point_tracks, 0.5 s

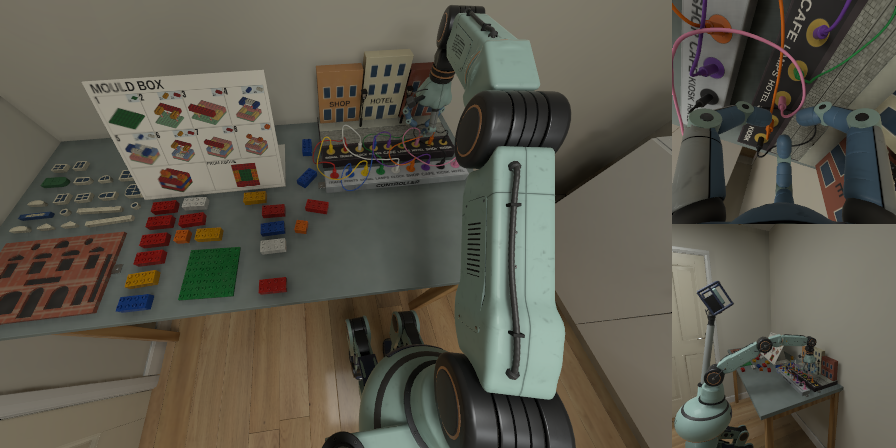R 269 -301 706, 0 50 86, -6 -86 50, 30, tips 0 -23 132, 20 12 133, -20 12 133. Base. Camera 552, 0 -50 -87
0: (435.1, 88.7, 0.602)
1: (422.3, 132.9, 0.693)
2: (418.4, 122.5, 0.719)
3: (0.000, -0.023, 0.132)
4: (0.020, 0.012, 0.133)
5: (-0.020, 0.012, 0.133)
base: (0.000, 0.000, 0.000)

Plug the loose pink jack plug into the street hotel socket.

0: (439.3, 77.4, 0.577)
1: (425.5, 124.8, 0.668)
2: (421.3, 114.4, 0.694)
3: (0.000, -0.024, 0.133)
4: (0.021, 0.012, 0.132)
